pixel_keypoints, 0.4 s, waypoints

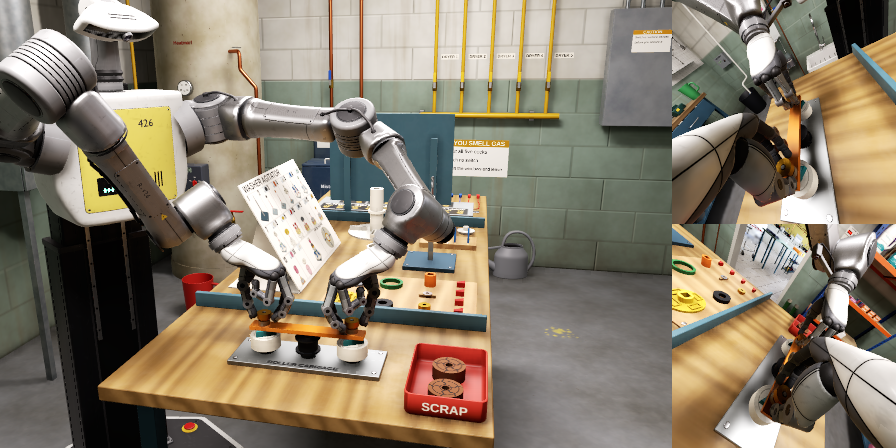R -135 167 1117, 1 97 25, 98 4 -19, 29, tips 15 28 134, 26 72 135, 7 73 135, -11 45 61. L 31 177 1078, 2 96 27, 97 -8 22, 27, tips 16 -32 133, 26 -75 135, 6 -74 135, -11 -45 60. Base. Camera 1324, -1 -96 -26

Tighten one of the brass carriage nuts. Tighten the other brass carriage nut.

R425540497416636479440623518t499497500i500503500m500502500r500498510 L515549503521632518511649485t499504500i500500501m501500500r500500508 B500500500
